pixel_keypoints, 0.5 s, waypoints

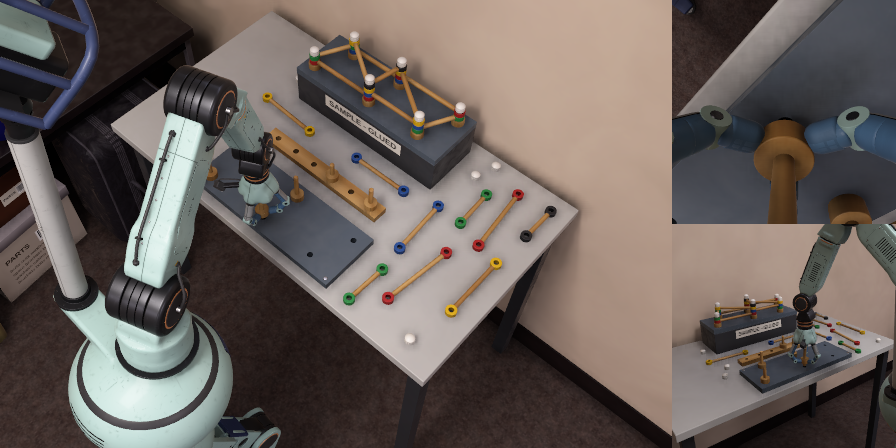R -181 -28 1860, 0 56 83, 46 -74 50, 28, tips 0 -22 132, 19 11 131, -19 11 131. Base. Camera 1576, -1 -55 -83

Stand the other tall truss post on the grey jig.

R422441506423492508430478504t500517488i477488482m522486481
